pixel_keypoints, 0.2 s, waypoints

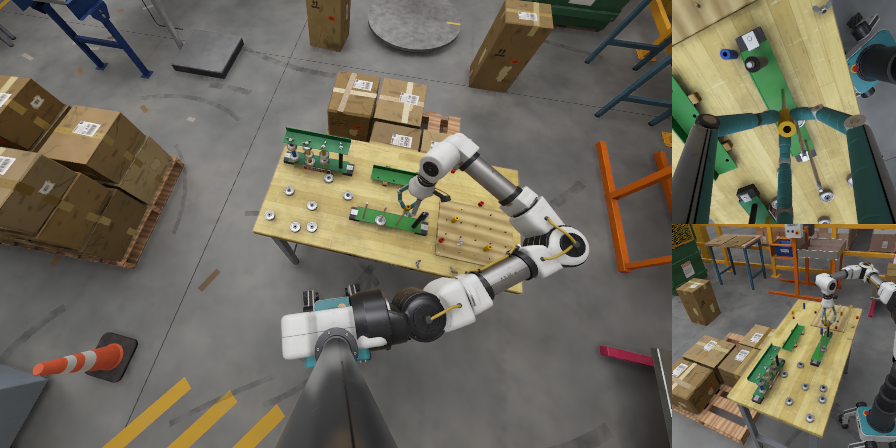R 273 -59 922, -1 38 93, -92 35 -16, 13, tips 0 -12 199, 13 7 200, -11 8 199. Base. Camera 1047, -1 -36 -93

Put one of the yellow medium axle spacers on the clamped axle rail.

R578457529571478524566481527t500511496i482489492m517492493
